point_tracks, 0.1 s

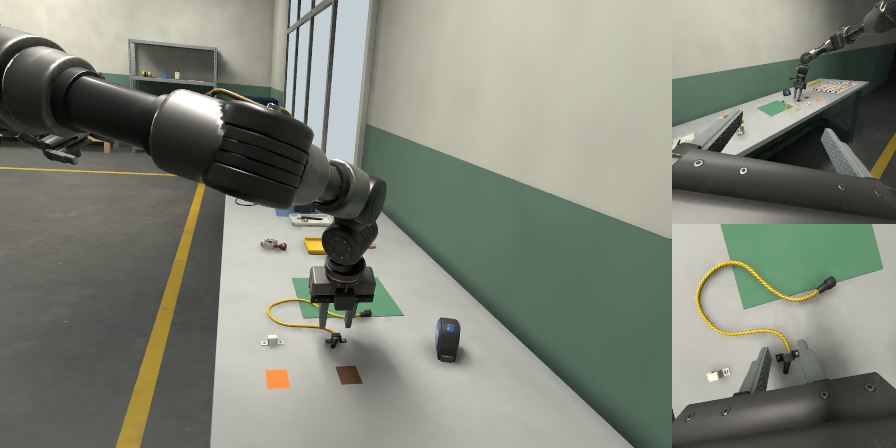R -1 182 877, -11 78 61, 99 1 17, 38. L -611 -188 1164, 90 26 -36, -45 54 -71, 110. Camera 468, 9 -95 -29
0: (342.4, 273.8, 0.804)
1: (319.4, 319.8, 0.872)
2: (349.4, 319.1, 0.882)
10: (58.9, 138.7, 1.208)
11: (69.3, 159.7, 1.118)
12: (111.9, 137.6, 1.211)

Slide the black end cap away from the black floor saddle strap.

0: (337.5, 275.2, 0.790)
1: (317.9, 318.6, 0.866)
2: (348.7, 320.2, 0.868)
10: (59.0, 138.7, 1.208)
11: (69.5, 159.7, 1.118)
12: (112.1, 137.6, 1.211)
